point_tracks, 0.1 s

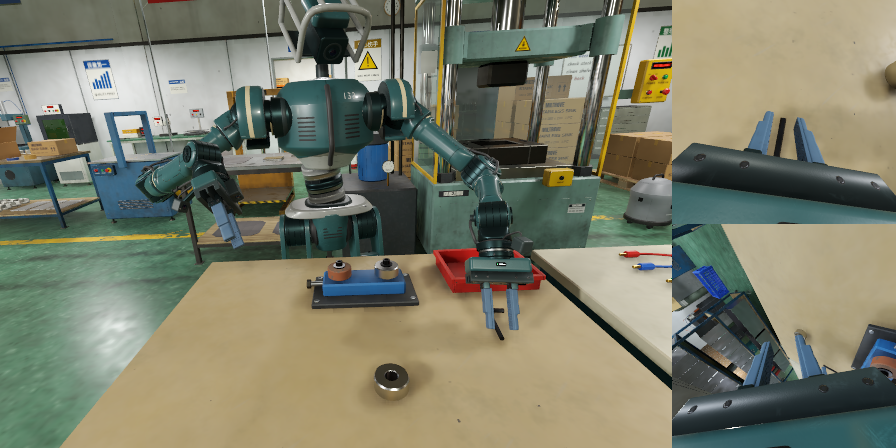R -191 26 614, 43 81 -40, 12 39 91, 32. L 311 185 620, -5 96 -27, -99 -1 15, 30. Base. Camera 434, -5 -94 -34
0: (213.6, 187.5, 0.662)
1: (226.1, 231.8, 0.590)
2: (237.4, 241.8, 0.638)
10: (495.3, 258.4, 0.653)
11: (486.7, 321.2, 0.624)
12: (515.1, 322.5, 0.616)
base: (0.000, 0.000, 0.000)

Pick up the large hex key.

10: (495.0, 260.7, 0.654)
11: (486.4, 323.4, 0.626)
12: (514.7, 324.8, 0.618)
